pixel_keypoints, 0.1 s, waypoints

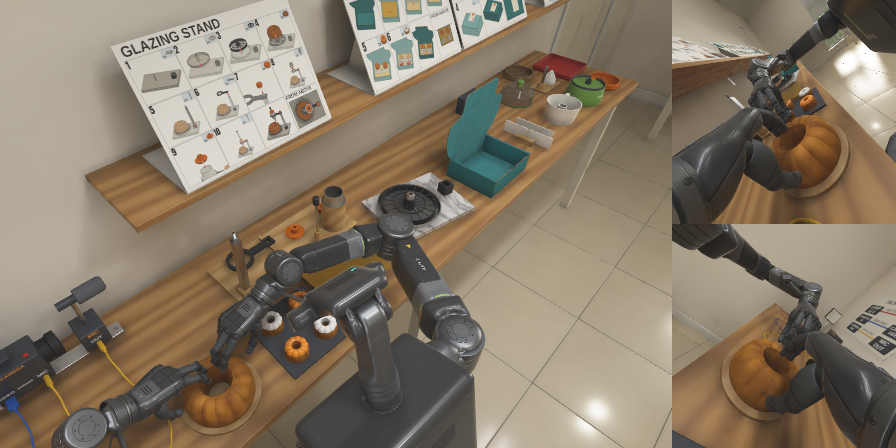R -222 293 992, -28 88 38, -59 16 -79, 68, tips 15 5 125, 24 88 126, 6 88 125, -10 40 66, -21 39 60. L -300 354 927, 28 42 87, -58 79 -19, 67, tips 15 -6 124, 24 -88 126, 6 -88 125, -10 -40 66, -21 -39 60. Base. Camera 987, 0 -72 -69

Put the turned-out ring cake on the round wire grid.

R409633498413686501381711495t500500500i500500500m500500500r500500499l500500500 L320745500342783500369723501t500500500i500500500m500500500r500500499l500500500 B500500500
